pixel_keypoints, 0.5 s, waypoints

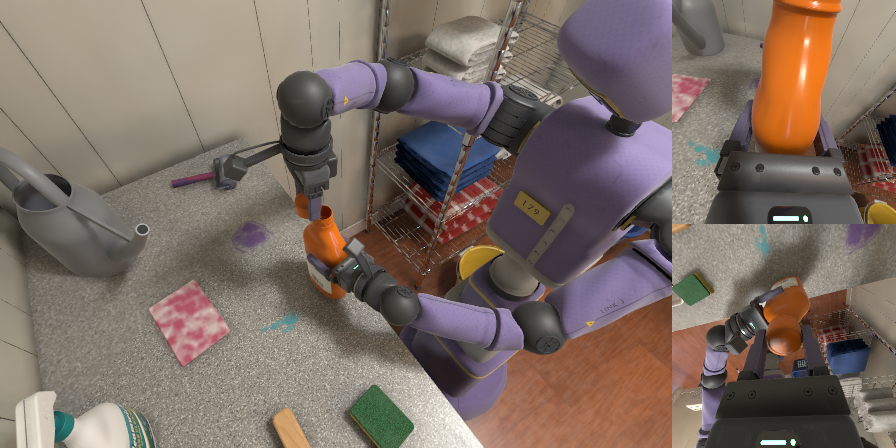R -44 -34 557, -4 63 78, -44 -71 55, 38. L -18 48 681, -68 -48 55, 72 -56 40, 59. Camera 711, -2 -60 -80

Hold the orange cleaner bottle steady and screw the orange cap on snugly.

R472391535487489541474459529 L536590501502520497476552504
